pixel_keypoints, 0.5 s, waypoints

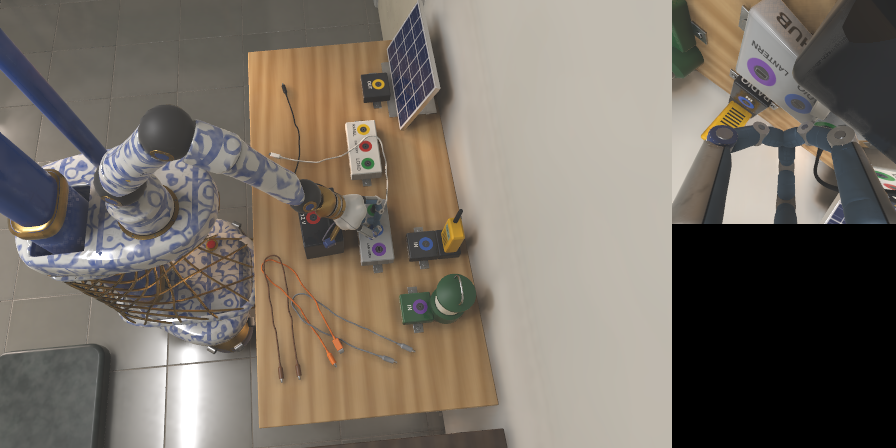R 106 -6 1249, 70 22 68, -23 -84 49, 0, tips 0 -7 132, 4 2 132, -5 6 132. Base. Camera 2034, -2 -38 -93

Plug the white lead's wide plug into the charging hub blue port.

R507477496542501494539487497t500494500i504504499m494499499 B500500500
